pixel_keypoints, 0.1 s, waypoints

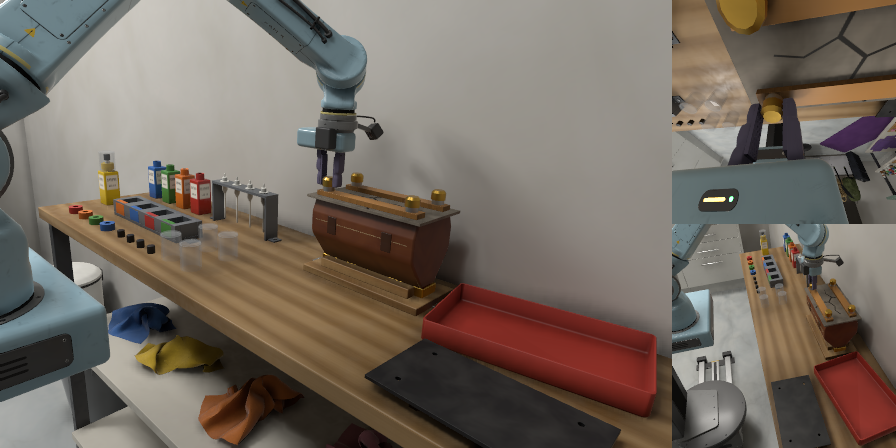R -2 -79 851, -6 96 29, 80 22 -56, 23. Base. Camera 350, 5 -96 -28

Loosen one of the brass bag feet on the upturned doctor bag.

R503331512493431494504431530 B500500500
